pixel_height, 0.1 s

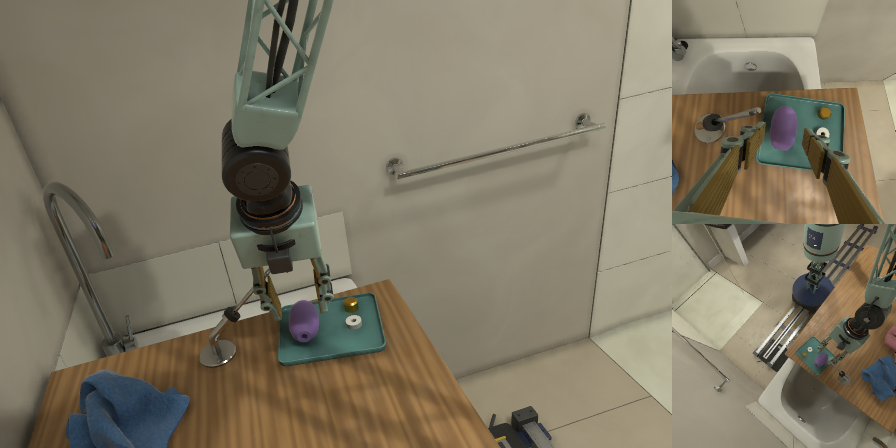R -142 548 731, -2 94 34, 100 0 7, 68. Base. Camera 638, -7 48 87, 99 14 0

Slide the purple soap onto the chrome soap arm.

R299306074 B500500500
